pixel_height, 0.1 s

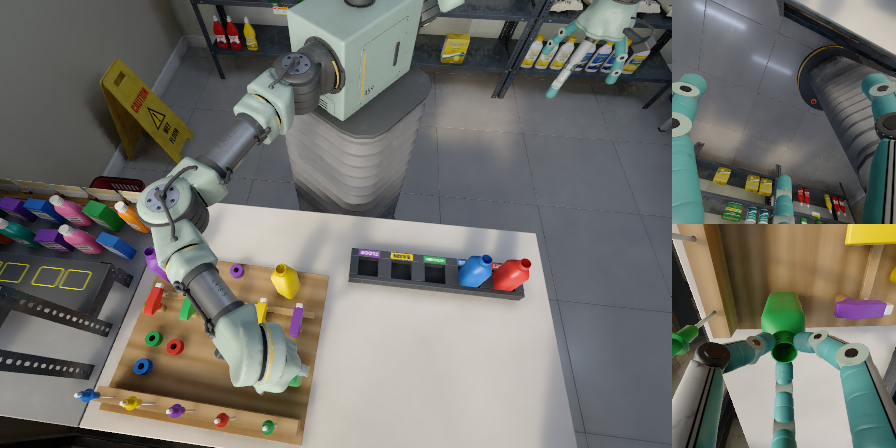R -115 720 66, 0 100 1, 64 -1 77, 21, tips 0 -18 147, 16 10 147, -16 10 147. L 493 463 621, 0 100 0, -69 0 -72, 142, tips 0 82 147, 71 -41 147, -71 -41 147. Base. Camera 879, -1 88 48, 100 1 0

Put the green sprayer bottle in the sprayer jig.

R282367156500500500483t500510495i489493493m512493493 L569071416500500500500
